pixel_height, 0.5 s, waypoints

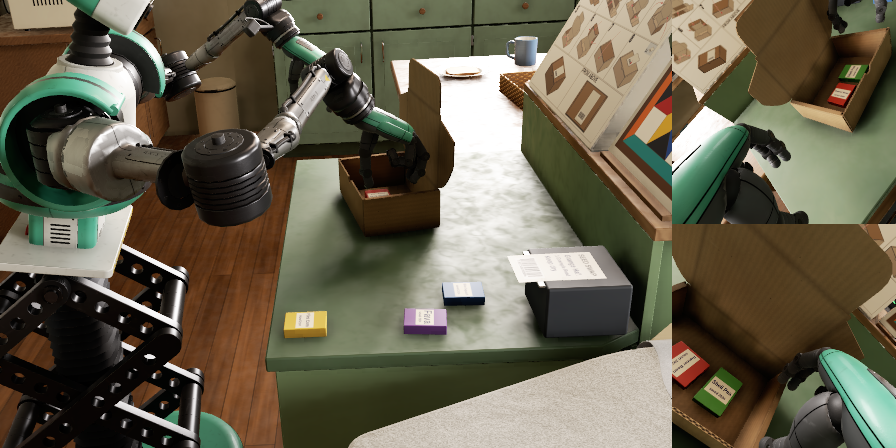R 69 464 1192, 0 100 1, 96 0 26, 61, tips 15 9 125, 24 85 125, 7 85 125, -10 40 66, -22 39 60. L -66 419 1516, 0 100 0, -94 0 33, 57, tips 15 -11 125, 24 -83 126, 6 -83 125, -10 -40 66, -21 -39 60. Base. Camera 567, -2 42 91, 100 5 0

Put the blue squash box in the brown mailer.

R425210100499437500509t500495500i500505500m500505500r500500500l500500500 L314103147500500500500t500500500i501499500m500501500r500500499l500500500 B500500500
